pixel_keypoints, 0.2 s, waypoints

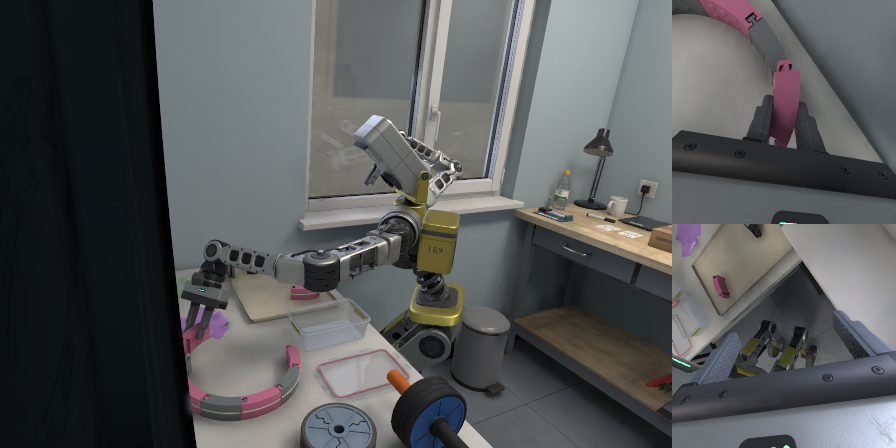R 134 -169 1703, -54 84 0, -9 -6 99, 110. L -357 274 1075, -25 95 -18, -92 -18 34, 26. Base. Camera 705, 6 -95 -32

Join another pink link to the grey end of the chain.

R548398500 L373595503355663498362666507 B500500500
